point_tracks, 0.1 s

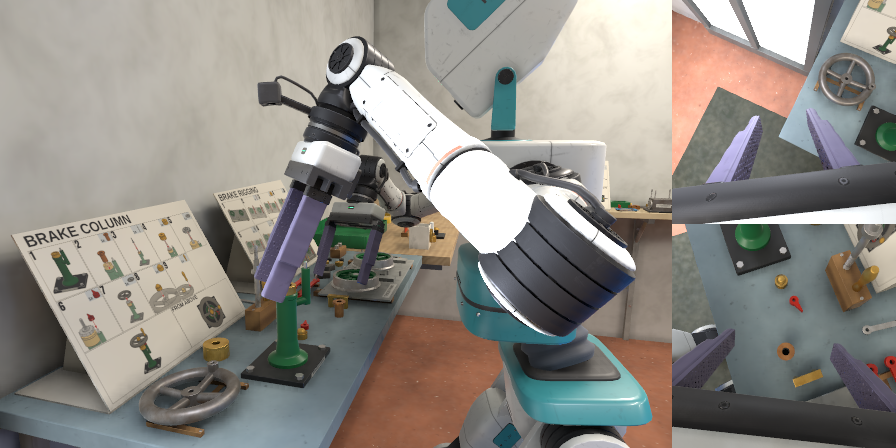R 9 113 1043, -27 94 -19, -70 -6 71, 128. L -75 65 538, -40 92 5, -28 -17 95, 60. Camera 1219, -1 -98 -18
0: (353.1, 222.9, 1.066)
1: (363.5, 277.8, 0.991)
2: (316.7, 268.9, 1.096)
10: (311.1, 183.9, 0.532)
11: (265.6, 269.8, 0.576)
12: (275.6, 289.5, 0.500)

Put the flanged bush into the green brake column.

0: (352.7, 224.3, 1.061)
1: (361.6, 280.8, 0.990)
2: (315.3, 268.9, 1.095)
10: (311.0, 183.7, 0.532)
11: (265.6, 269.6, 0.576)
12: (275.5, 289.2, 0.500)
